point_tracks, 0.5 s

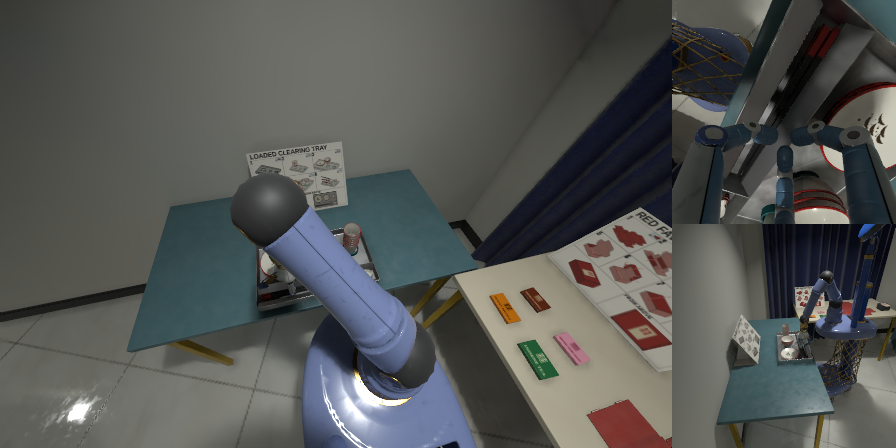R -155 207 800, 0 61 79, -24 -77 60, 15, tips 0 -16 134, 12 9 134, -13 9 134. Base. Camera 1601, 0 -63 -78
0: (286.1, 265.4, 0.706)
1: (292.3, 285.6, 0.790)
2: (291.1, 276.6, 0.811)
3: (0.000, -0.016, 0.134)
4: (0.012, 0.009, 0.134)
5: (-0.013, 0.009, 0.134)
base: (0.000, 0.000, 0.000)

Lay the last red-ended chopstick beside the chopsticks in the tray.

0: (265.1, 255.1, 0.638)
1: (274.6, 280.7, 0.718)
2: (273.5, 266.8, 0.748)
3: (0.000, -0.023, 0.133)
4: (0.020, 0.012, 0.133)
5: (-0.020, 0.011, 0.133)
